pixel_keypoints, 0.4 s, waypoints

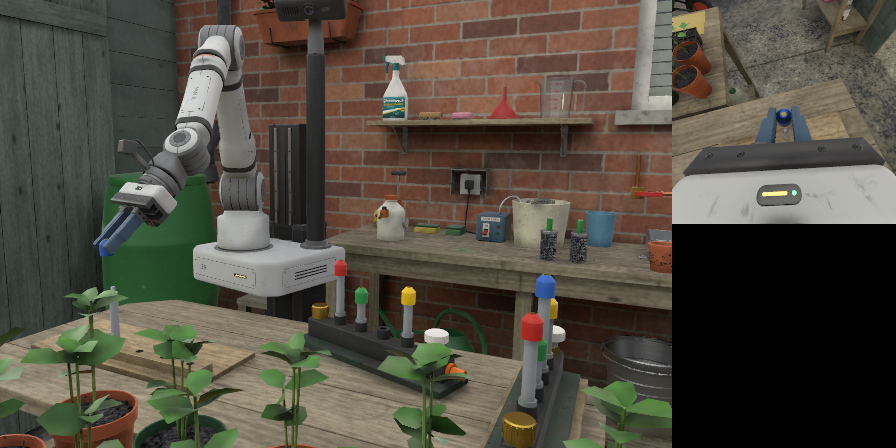R -381 34 908, -47 75 -47, -78 -11 61, 20. Camera 373, 1 -99 -15

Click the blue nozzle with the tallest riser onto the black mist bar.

R314468494271548500265545487
